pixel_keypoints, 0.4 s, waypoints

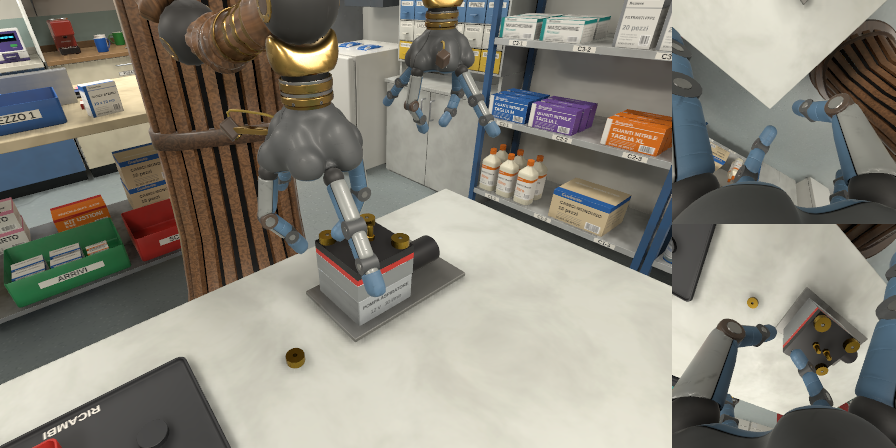R -23 15 554, 5 85 53, 89 -28 36, 36, tips 0 -28 179, 146 0 157, 0 28 179, -146 0 158. L 207 -216 854, 5 85 52, -81 34 -47, 39, tips 0 30 179, 144 0 160, 0 -29 179, -146 0 158. Camera 472, -5 -85 -52

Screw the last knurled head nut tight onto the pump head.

R444559507436679497474648513t500500500i500500500m500500500r500500500 L601257500588351502605343499t500500500i502500498m500500500r500500500
